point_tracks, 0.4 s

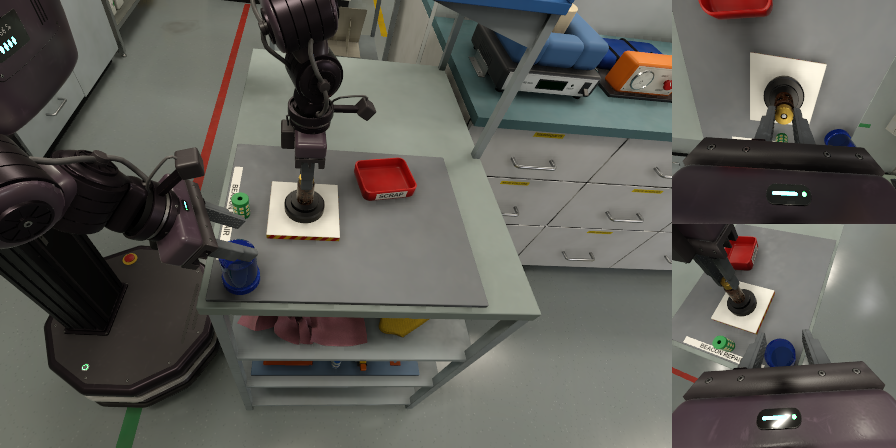R -137 19 524, 56 24 79, 42 74 -52, 52. L -54 -86 662, -11 61 79, 8 79 -60, 24. Base. Camera 1436, 11 -61 -79
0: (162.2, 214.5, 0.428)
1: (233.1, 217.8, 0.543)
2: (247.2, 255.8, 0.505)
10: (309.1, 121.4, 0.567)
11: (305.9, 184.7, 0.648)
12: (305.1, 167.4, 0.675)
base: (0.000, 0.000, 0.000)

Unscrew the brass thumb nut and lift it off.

0: (161.9, 214.4, 0.428)
1: (232.9, 217.8, 0.542)
2: (247.0, 255.7, 0.505)
10: (309.0, 121.3, 0.567)
11: (305.0, 186.9, 0.645)
12: (305.4, 165.3, 0.678)
